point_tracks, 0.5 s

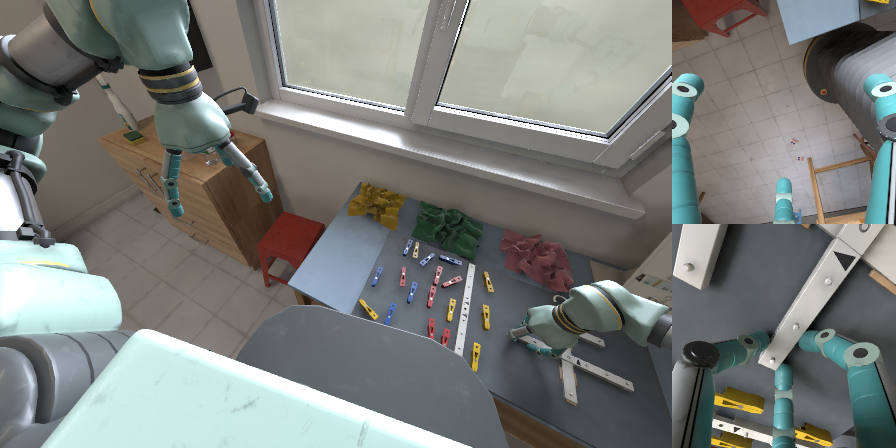R 498 304 597, 0 64 77, -47 68 -57, 31, tips 0 -24 147, 20 12 147, -20 12 147. L -199 -67 398, 0 65 76, 96 21 -18, 142, tips 0 82 147, 71 -41 147, -71 -41 147. Base. Camera 679, 0 -65 -76
0: (555.9, 323.4, 0.505)
1: (521.9, 327.9, 0.612)
2: (522.0, 346.4, 0.583)
3: (0.000, -0.024, 0.147)
4: (0.020, 0.012, 0.147)
5: (-0.020, 0.012, 0.147)
10: (189.6, 117.1, 0.307)
11: (264.3, 193.7, 0.383)
12: (184.9, 177.1, 0.413)
13: (0.000, 0.082, 0.147)
14: (0.071, -0.041, 0.147)
15: (-0.071, -0.041, 0.147)
base: (0.000, 0.000, 0.000)

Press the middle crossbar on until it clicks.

0: (584.9, 330.0, 0.480)
1: (543.9, 336.6, 0.583)
2: (546.1, 356.1, 0.551)
5: (-0.021, 0.012, 0.147)
10: (189.5, 117.1, 0.306)
11: (264.3, 193.8, 0.383)
12: (184.9, 177.2, 0.413)
